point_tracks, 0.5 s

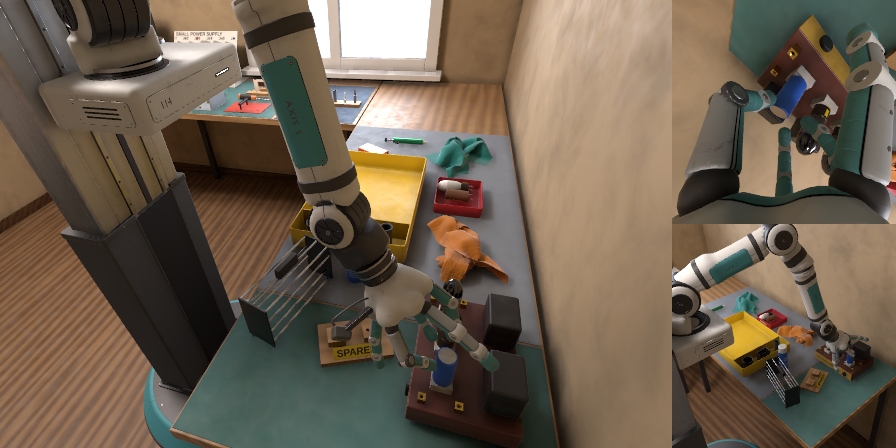R 150 187 549, 58 78 24, 49 -56 67, 44, tips 0 -29 146, 95 -31 142, 17 26 146, -17 25 146, -95 -31 142. Base. Camera 632, -6 -78 -62
0: (391.2, 287.4, 0.520)
1: (427.2, 362.9, 0.528)
2: (440.0, 329.6, 0.570)
3: (0.000, -0.029, 0.146)
4: (0.095, -0.031, 0.142)
5: (0.017, 0.026, 0.146)
6: (-0.017, 0.025, 0.146)
7: (-0.095, -0.031, 0.142)
base: (0.000, 0.000, 0.000)

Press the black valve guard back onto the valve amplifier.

0: (335.2, 226.1, 0.533)
1: (362.4, 307.9, 0.533)
2: (391.3, 271.2, 0.584)
3: (0.000, -0.041, 0.147)
4: (0.112, -0.037, 0.130)
5: (0.024, 0.033, 0.147)
6: (-0.024, 0.033, 0.146)
7: (-0.112, -0.037, 0.129)
